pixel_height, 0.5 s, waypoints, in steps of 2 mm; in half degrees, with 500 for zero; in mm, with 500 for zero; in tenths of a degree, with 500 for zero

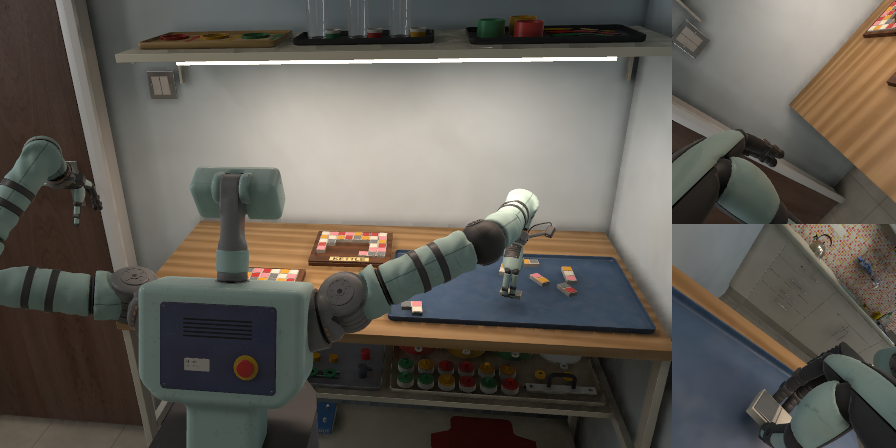R 399 756 1245, 1 100 1, -44 2 -90, 20, tips 13 23 104, 18 56 105, 3 56 105. L -615 550 1313, 0 100 0, -14 0 -99, 81, tips 13 10 103, 18 -89 104, 3 -90 105. Base. Camera 1643, -1 41 91, 100 3 0

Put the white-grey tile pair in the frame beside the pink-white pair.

R441258455510545493485t501509498i500495499m500498499 L087213546500500500500 B500500500
